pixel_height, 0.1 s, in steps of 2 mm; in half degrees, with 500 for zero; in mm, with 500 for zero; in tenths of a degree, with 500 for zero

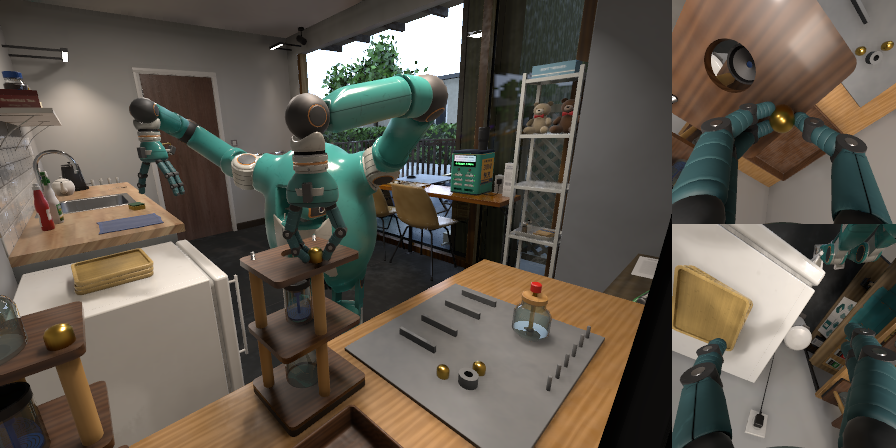R -557 158 1002, -1 100 0, 95 1 -31, 126, tips 0 -75 146, 12 74 147, -12 74 147. L -45 214 553, 0 100 0, 99 0 -15, 19, tips 0 18 145, 12 -18 146, -12 -18 146. Base. Camera 1315, -1 28 96, 100 5 0

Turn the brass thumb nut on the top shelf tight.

R159189579 L315251551500555500485t500490496i500505498m500508497 B500500500
